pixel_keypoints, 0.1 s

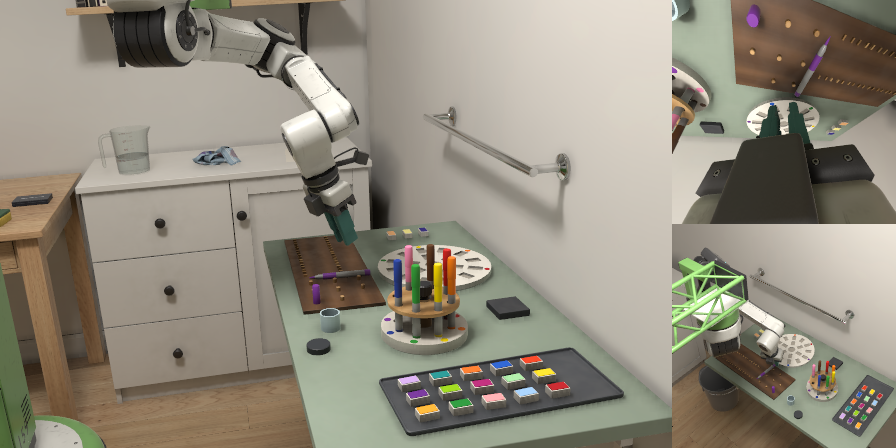R 19 22 1359, 34 81 48, -57 -23 79, 16. Base. Camera 1334, -5 -95 -32

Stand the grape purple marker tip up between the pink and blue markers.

R480446517508524513499516514 B500500500
